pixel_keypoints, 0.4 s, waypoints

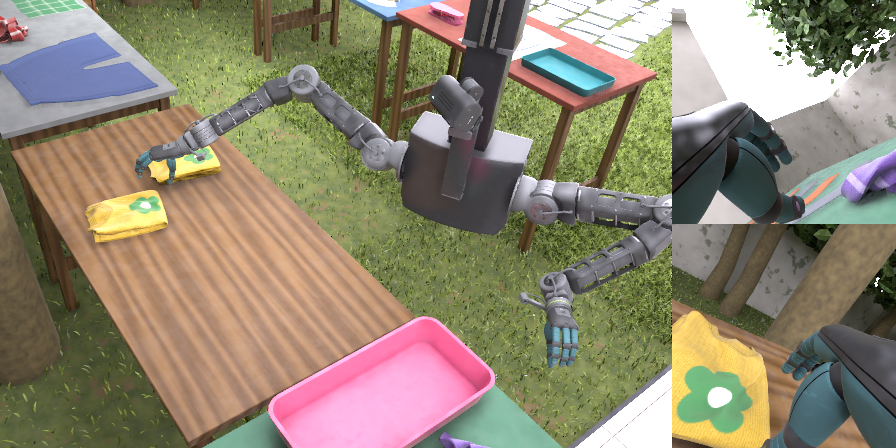R -584 -151 2083, -41 75 52, -89 -21 -40, 82, tips 15 -2 125, 21 95 126, 4 95 125, -12 95 122. L 512 322 1518, -19 94 -28, 5 29 96, 36, tips 15 -21 125, 21 -72 125, 4 -72 125, -12 -72 122. Base. Camera 1335, 6 -77 -63

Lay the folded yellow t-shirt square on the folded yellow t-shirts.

R332383506336433505307423505t500500500r500501500 L720628500712704502719701498t500500500i500500500m500500500r500501500 B500500500
